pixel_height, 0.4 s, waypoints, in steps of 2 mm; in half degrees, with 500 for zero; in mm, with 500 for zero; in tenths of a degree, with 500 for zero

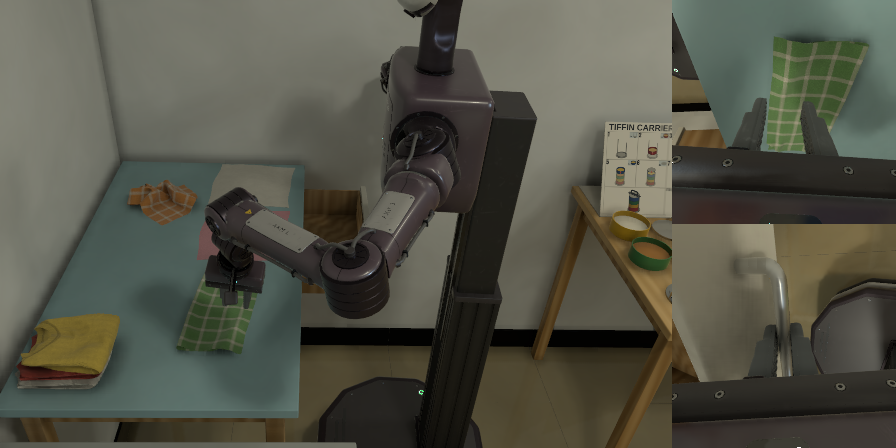R 181 1097 1508, -48 88 -1, 88 48 3, 12. L -171 866 956, -7 96 26, -100 -9 4, 33. Base. Camera 1868, 2 57 82, 100 -4 0

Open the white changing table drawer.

R384239385499500495494 L235299501 B500500500
